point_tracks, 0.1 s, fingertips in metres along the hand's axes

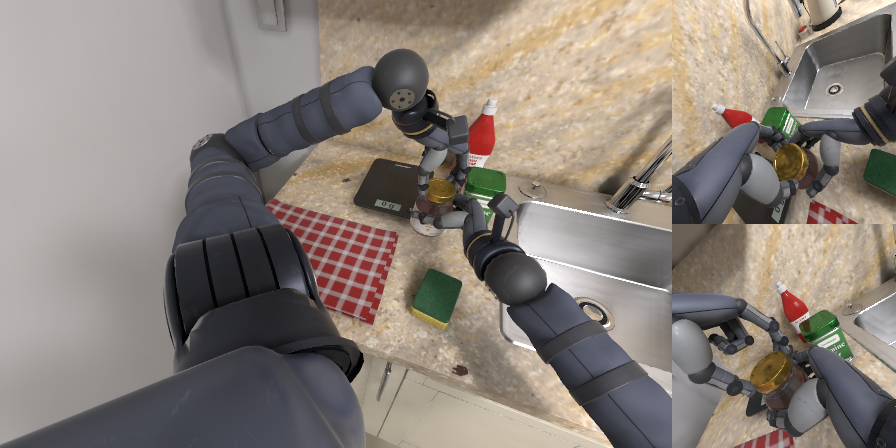R 181 -34 592, -68 -23 70, 70 -50 51, 55, tips 15 13 124, 21 82 125, 4 84 125, -13 86 122, -27 83 109. L 183 -69 549, 0 71 70, -91 30 -30, 49, tips 14 -21 124, 25 -87 126, 7 -85 125, -9 -40 60, -21 -40 54. Camera 492, 0 -71 -70
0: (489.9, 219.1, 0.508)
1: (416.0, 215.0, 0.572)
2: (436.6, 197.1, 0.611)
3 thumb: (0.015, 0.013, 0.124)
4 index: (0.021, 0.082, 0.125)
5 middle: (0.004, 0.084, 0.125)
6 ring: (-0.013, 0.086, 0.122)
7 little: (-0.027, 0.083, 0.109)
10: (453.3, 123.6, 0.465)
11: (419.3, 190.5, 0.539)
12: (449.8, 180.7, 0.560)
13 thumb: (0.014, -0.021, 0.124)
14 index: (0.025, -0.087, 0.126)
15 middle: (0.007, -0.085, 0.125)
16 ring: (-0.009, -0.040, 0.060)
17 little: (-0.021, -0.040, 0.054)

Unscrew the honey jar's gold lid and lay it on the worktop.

0: (490.1, 219.0, 0.506)
1: (418.3, 213.1, 0.575)
2: (434.8, 198.6, 0.605)
3 thumb: (0.019, 0.064, 0.105)
4 index: (0.020, 0.052, 0.118)
5 middle: (0.005, 0.066, 0.121)
6 ring: (-0.012, 0.078, 0.121)
7 little: (-0.025, 0.079, 0.110)
10: (454.1, 123.3, 0.464)
11: (428.0, 192.4, 0.534)
12: (442.7, 178.8, 0.563)
13 thumb: (0.021, -0.071, 0.099)
14 index: (0.022, -0.062, 0.122)
15 middle: (0.006, -0.056, 0.117)
16 ring: (-0.009, -0.041, 0.057)
17 little: (-0.021, -0.040, 0.052)
